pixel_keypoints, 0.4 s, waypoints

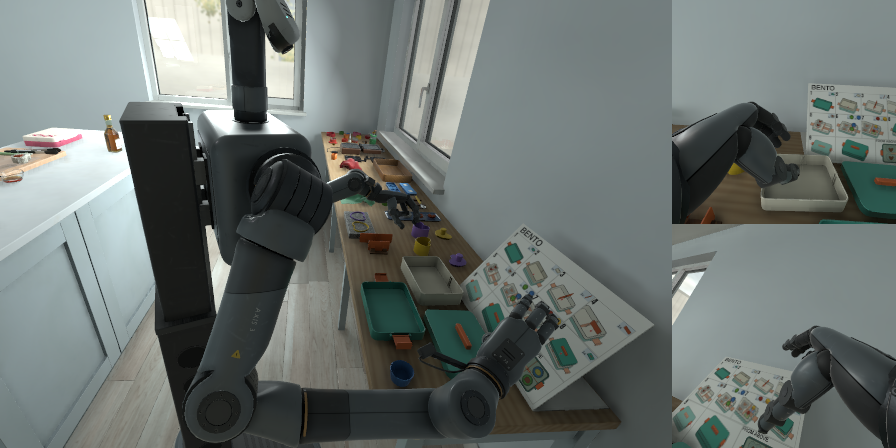R 334 193 610, 51 6 86, 58 -76 -30, 96, tips 17 -13 122, 29 106 123, 6 107 125, -18 107 121. L 237 -7 1043, 38 91 -14, -90 33 -29, 37, tips 17 -20 124, 26 -74 125, 6 -73 124, -13 -40 66. Base. Camera 669, 8 -88 -46

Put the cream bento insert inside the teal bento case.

R668649553662695498685614567 L562473460564530507583518494t500501500i500499500m500498500r500500501 B500500500
